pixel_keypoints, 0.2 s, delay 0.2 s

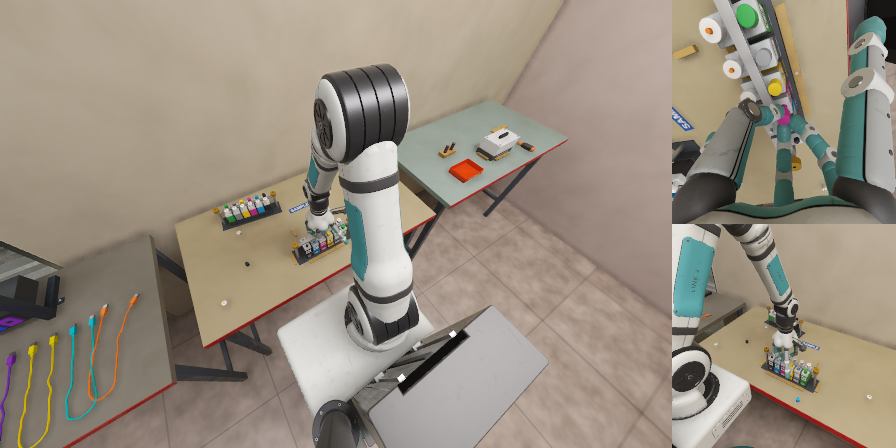R -58 38 884, 0 58 81, -65 62 -44, 10, tips 0 -13 146, 100 -32 140, 8 10 146, -8 10 147, -89 -29 145. Base. Camera 861, 0 -58 -82

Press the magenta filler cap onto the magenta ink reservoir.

R483489516486513511483518517t500517490i500500500m491488491r509488491l500500500 B500500500
